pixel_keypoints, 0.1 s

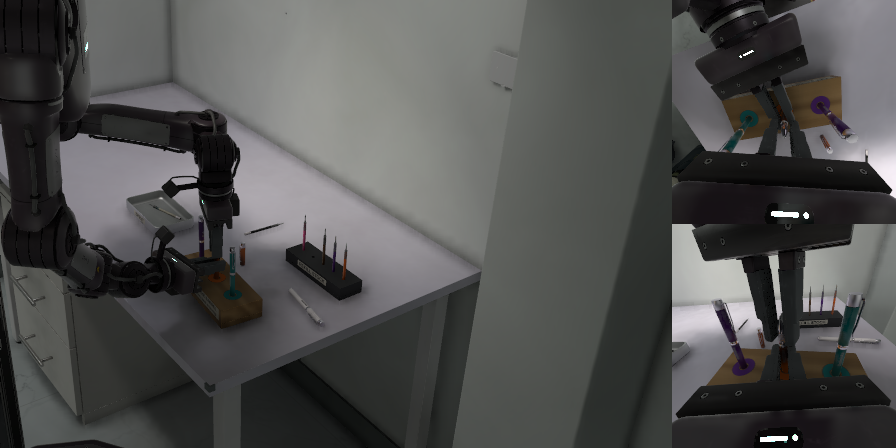R -240 80 1734, 69 -11 71, 69 39 -61, 10. L -239 49 1715, -6 87 48, -28 -48 83, 16. Base. Camera 998, 6 -87 -48

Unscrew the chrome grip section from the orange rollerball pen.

R331571500377554499384561502 L379455500379531496380539504 B500500500
